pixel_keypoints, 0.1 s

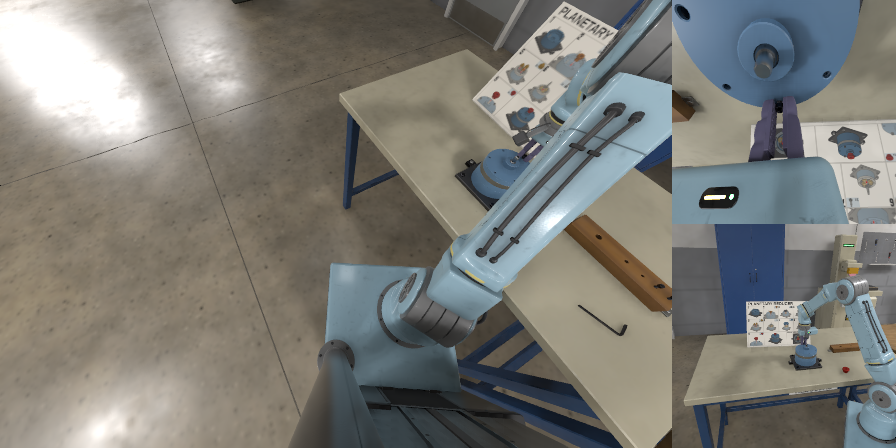R 516 -192 612, 0 42 91, -55 -76 36, 9. Camera 1428, 0 -43 -90

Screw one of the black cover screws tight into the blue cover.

R727339506688399506685391503
